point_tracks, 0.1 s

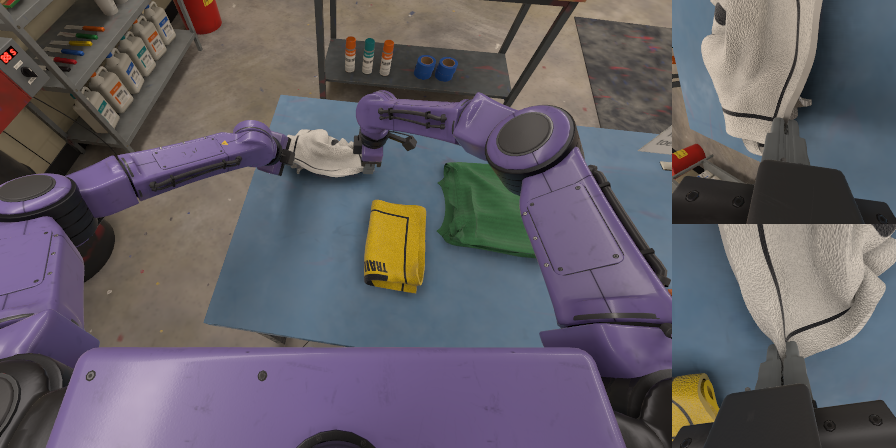R 90 -156 817, 1 39 92, 6 -92 39, 7. L -131 -176 805, 18 -7 98, -28 95 12, 3. Base. Head 0 63. Camera 1535, 0 -45 -89
0: (372.1, 138.3, 0.707)
1: (367.2, 170.8, 0.812)
2: (367.4, 162.8, 0.822)
10: (269.3, 151.0, 0.687)
11: (285.9, 162.7, 0.806)
12: (288.1, 154.6, 0.803)
base: (0.000, 0.000, 0.000)
head: (0.000, 1.100)

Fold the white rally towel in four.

0: (373.3, 131.9, 0.683)
1: (368.1, 166.7, 0.787)
2: (368.4, 158.2, 0.798)
10: (269.6, 139.5, 0.666)
11: (284.3, 157.4, 0.785)
12: (286.2, 150.0, 0.785)
